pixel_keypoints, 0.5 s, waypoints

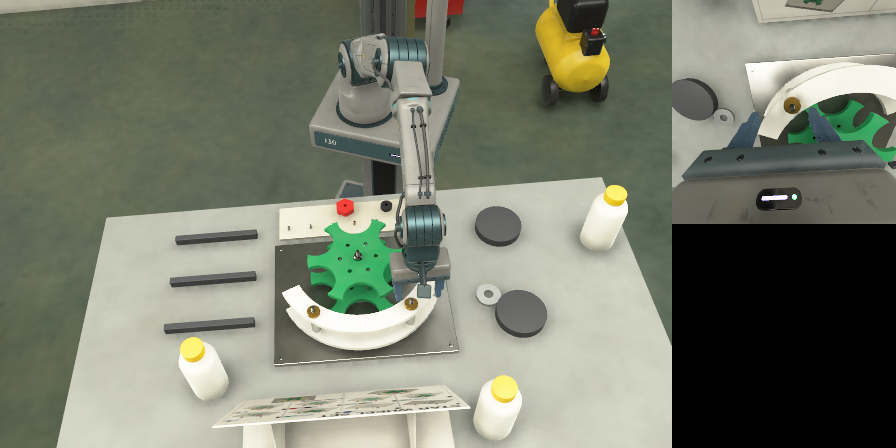R 167 140 1296, 7 61 79, -99 10 1, 70. Base. Camera 1259, -7 -61 -79

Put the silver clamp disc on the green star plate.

R643527543655568544617585535
